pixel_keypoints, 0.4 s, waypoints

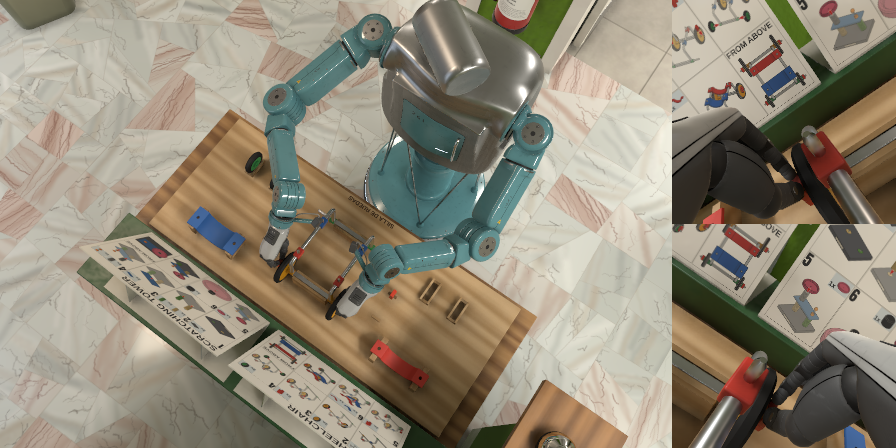R -154 96 1768, 9 43 90, -63 72 -28, 0, tips 16 36 123, 16 57 124, 7 45 62. L 22 216 1728, -14 27 95, 55 -78 30, 0, tips 15 -38 123, 16 -58 125, 7 -45 63. Base. Camera 1808, 1 -32 -95

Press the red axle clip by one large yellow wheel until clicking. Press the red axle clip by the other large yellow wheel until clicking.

R435528507444550507441555508t501505498i501494498m500500501 L514613508510617508504629507t501493498i501508498m500500501
